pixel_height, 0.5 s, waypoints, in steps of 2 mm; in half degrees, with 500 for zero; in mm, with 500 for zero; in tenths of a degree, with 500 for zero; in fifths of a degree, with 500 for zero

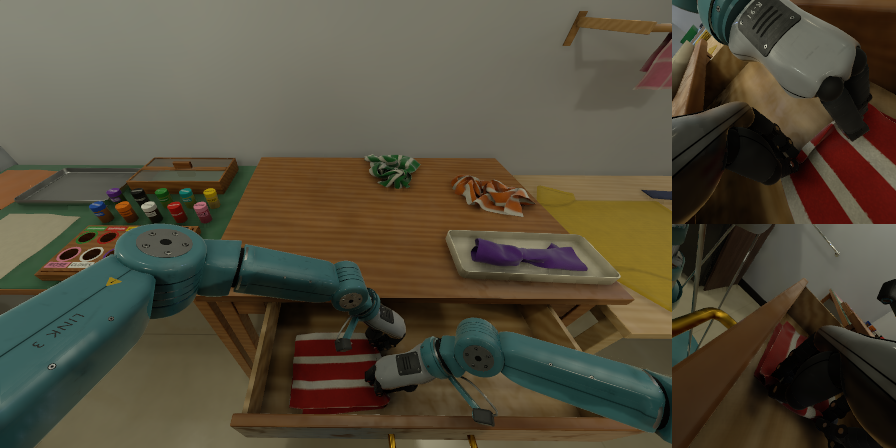R 97 590 151, -15 99 0, -99 -15 0, 1, tips 15 37 124, 21 53 126, 4 53 125. L 99 588 241, -12 99 0, -99 -12 0, 0, tips 15 -39 124, 23 -51 125, 3 -53 124. Base. Head 0 42. Camera 1308, 0 67 74, 100 0 0

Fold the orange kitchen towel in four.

R384387359500500500521t501491500i500513500m500512500 L380342360500500500522t500511501i498485501m501488501 B500500500
